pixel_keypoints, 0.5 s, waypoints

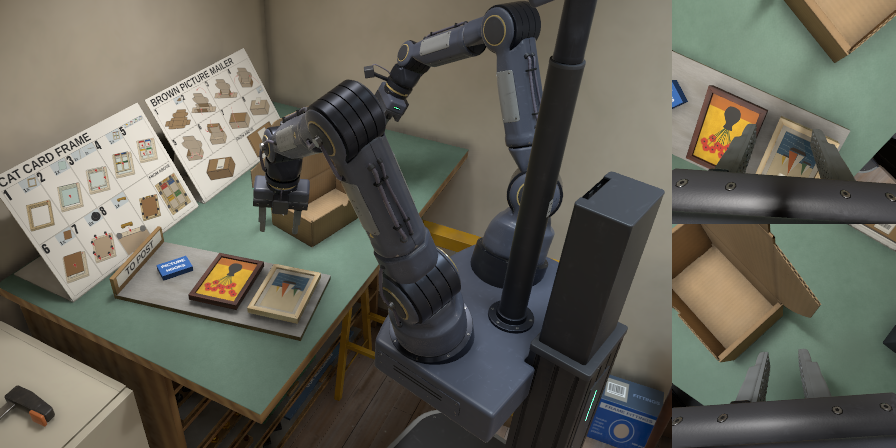R 95 -239 1632, -44 74 50, -15 -61 78, 30. L -122 5 1341, -11 71 70, 99 8 8, 58. Base. Camera 1803, 0 -81 -58

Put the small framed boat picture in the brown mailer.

R550281537533346508521336504 L446475455467552439431542457 B500500500
